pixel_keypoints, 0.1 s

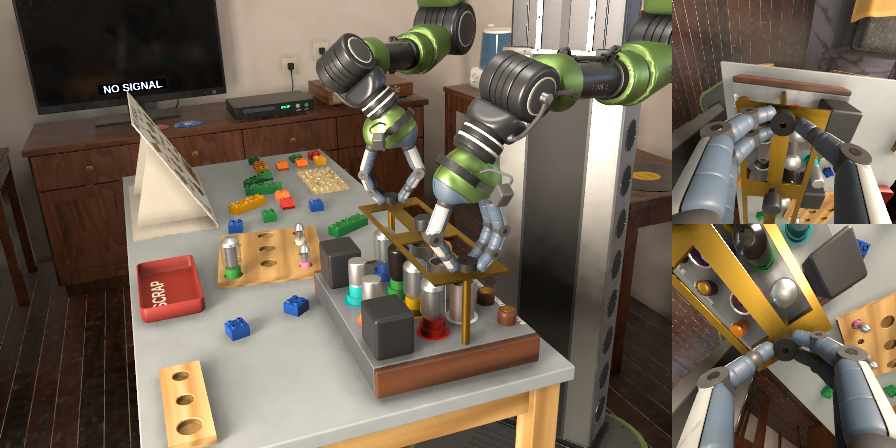R 96 -52 1144, 5 93 37, -97 -3 23, 19, tips 0 -18 145, 12 17 146, -12 18 146. L 175 47 887, 6 92 38, -95 17 -27, 19, tips 0 19 145, 12 -17 147, -12 -16 146. Base. Camera 570, -6 -92 -38

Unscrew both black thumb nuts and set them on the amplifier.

R552352499566455495543452504t500496500i500502500m500502500 L629424500612554504644549495t500503500i500498500m500498500 B500500500
